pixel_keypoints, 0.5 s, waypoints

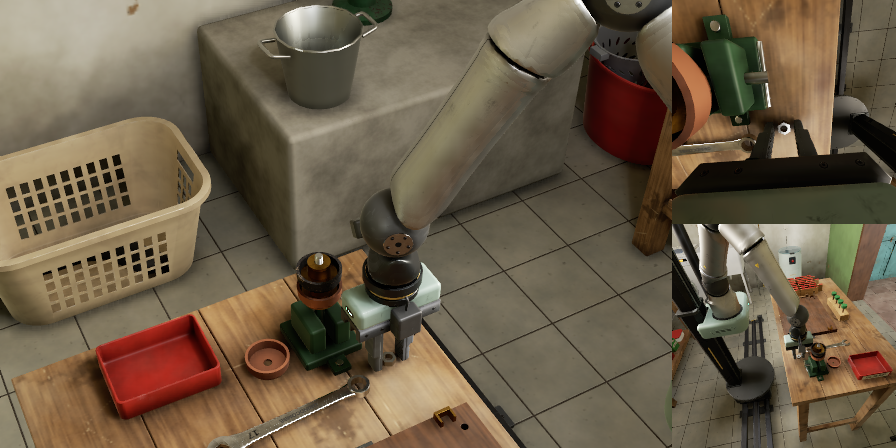R 66 163 1249, 1 74 67, 88 -32 34, 28. Camera 973, 0 -74 -67

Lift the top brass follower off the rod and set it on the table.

R554546471532663472571640474
